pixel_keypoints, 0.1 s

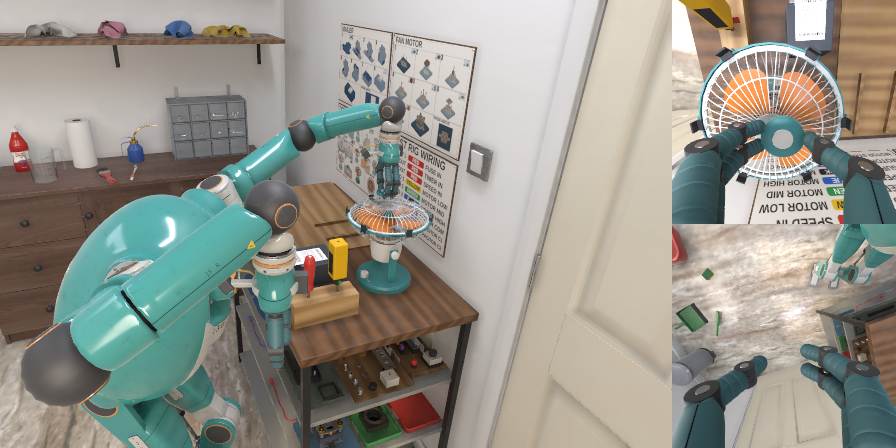R -89 188 717, -2 90 44, -8 -44 89, 36, tips 0 -27 145, 12 26 147, -12 26 146. L 143 -101 1379, -4 89 45, -29 -44 85, 39, tips 0 28 145, 12 -28 146, -12 -28 147. Base. Camera 821, 3 -90 -44

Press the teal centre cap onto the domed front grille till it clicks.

R439583500t500500500i500500499m500500500 L557392491550447487556455496t500490498i500508498m500509498 B500500500
